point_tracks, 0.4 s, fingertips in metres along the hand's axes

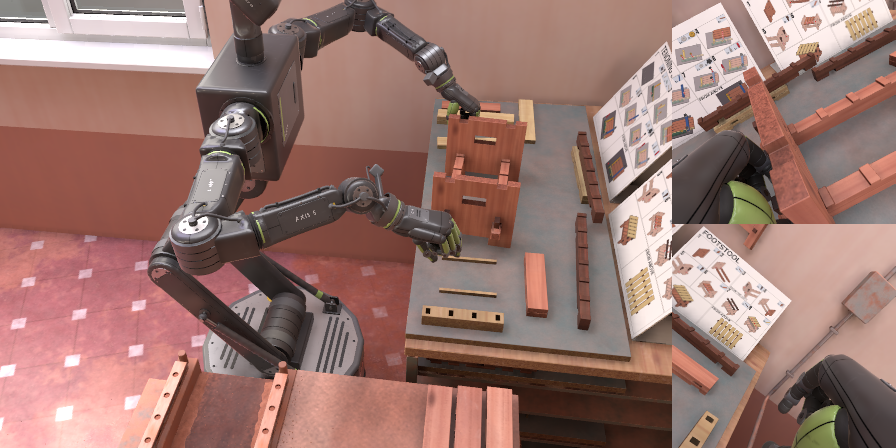R 210 58 1350, 38 73 57, 92 -21 -33, 17, tips 15 25 125, 15 69 126, 7 44 75, -10 40 66, -22 39 59. L 341 -240 1876, -1 89 45, -96 -13 24, 11, tips 15 -28 125, 15 -66 126, 7 -43 73, -10 -40 65, -21 -39 59. Base. Camera 1972, -4 -76 -65
0: (424.5, 207.0, 1.281)
1: (434.0, 254.7, 1.356)
2: (452.5, 250.9, 1.344)
3 thumb: (0.015, 0.025, 0.125)
4 index: (0.015, 0.069, 0.126)
5 middle: (0.007, 0.044, 0.075)
6 ring: (-0.010, 0.040, 0.066)
7 little: (-0.022, 0.039, 0.059)
10: (465.3, 90.7, 1.822)
11: (455.4, 133.6, 1.879)
12: (467.1, 134.8, 1.872)
13 thumb: (0.015, -0.028, 0.125)
14 index: (0.015, -0.066, 0.126)
15 middle: (0.007, -0.043, 0.073)
16 ring: (-0.010, -0.040, 0.065)
17 little: (-0.021, -0.039, 0.059)
base: (0.000, 0.000, 0.000)

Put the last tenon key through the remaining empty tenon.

0: (424.6, 207.1, 1.281)
1: (434.1, 254.7, 1.356)
2: (452.5, 250.9, 1.344)
4 index: (0.014, 0.070, 0.125)
7 little: (-0.021, 0.039, 0.060)
10: (465.9, 89.2, 1.819)
11: (456.0, 132.2, 1.876)
12: (467.7, 133.3, 1.869)
13 thumb: (0.015, -0.027, 0.125)
14 index: (0.015, -0.065, 0.126)
15 middle: (0.007, -0.044, 0.074)
16 ring: (-0.010, -0.040, 0.066)
